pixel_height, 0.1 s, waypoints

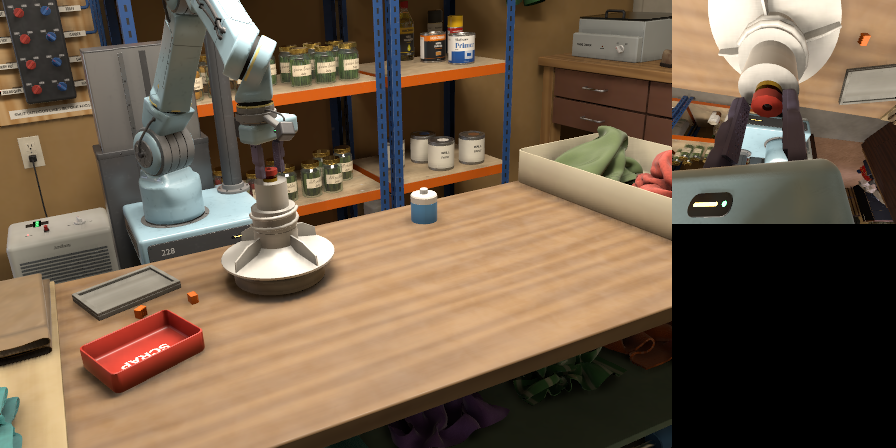R -149 312 1071, 0 100 0, -66 0 -75, 35. Base. Camera 521, -2 37 93, 100 6 0

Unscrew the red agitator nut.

R264170210500482500480
